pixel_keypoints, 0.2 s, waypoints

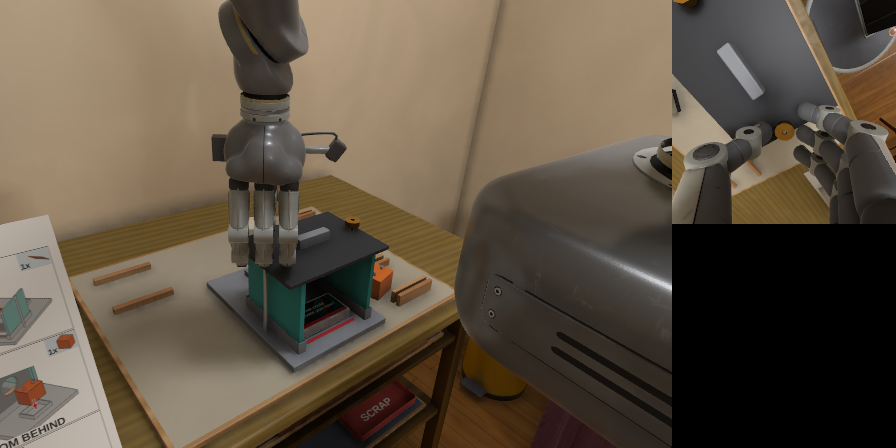R -98 27 652, -7 89 45, 10 46 -88, 29, tips 0 -27 176, 30 24 178, 0 26 178, -30 24 178. Base. Camera 504, 7 -89 -45

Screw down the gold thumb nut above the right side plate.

R429383485424496487433523485t500501500i500500500m500501500r500500500 B500500500
